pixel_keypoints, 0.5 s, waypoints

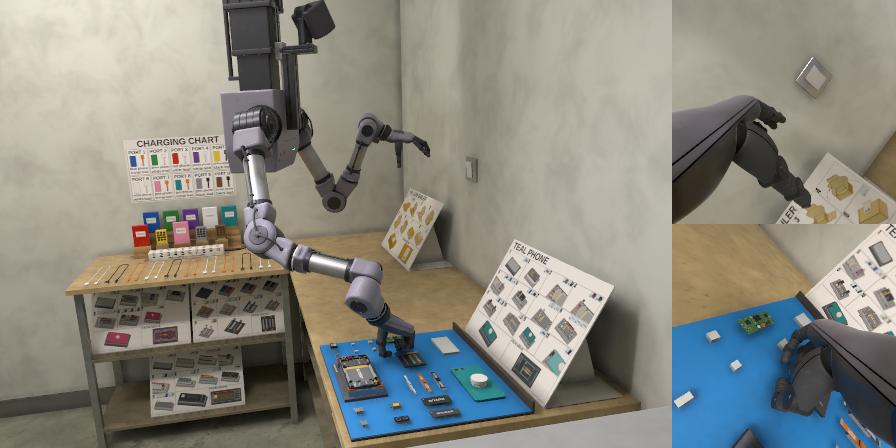R 157 347 1399, 5 97 23, 86 -15 49, 11, tips 16 28 109, 22 64 110, 5 43 75, -11 40 66, -27 37 59. L 298 -249 2043, 43 83 37, -90 35 26, 96, tips 15 12 123, 26 -105 124, 5 -106 125, -16 -106 122, -40 -102 103. Base. Camera 665, -5 -97 -22

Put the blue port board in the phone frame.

R559634498556699500562695497t500502499i500500500m500500499r500500500l500500501 L564361500t500500500i500500500m500500500 B500500500
